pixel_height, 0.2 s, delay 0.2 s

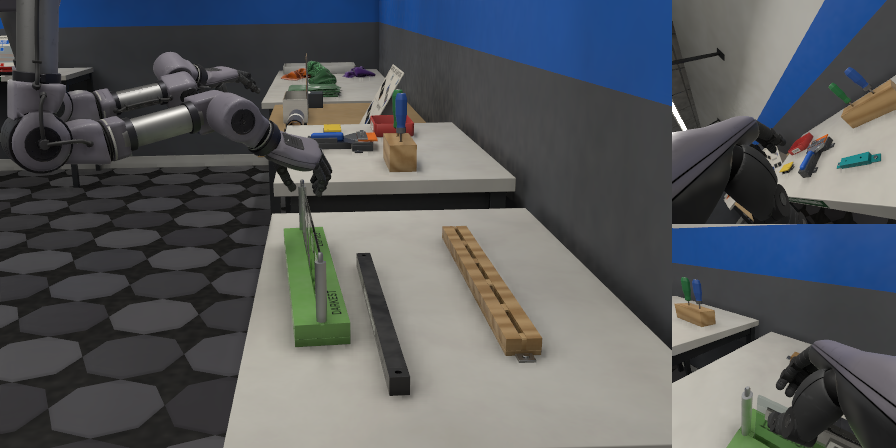R -68 329 1421, 5 87 49, 97 -16 18, 28, tips 15 25 124, 22 69 125, 5 69 125, -13 67 121, -32 67 110. L -254 245 1981, 33 80 51, -62 59 -52, 96, tips 15 12 123, 26 -105 124, 5 -106 125, -16 -106 122, -40 -102 103. Base. Camera 472, 0 28 96, 100 2 0

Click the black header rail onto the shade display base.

R316173176488500511515t500492500i501507500m500508500r499510500l498510499 L239102227 B500500500
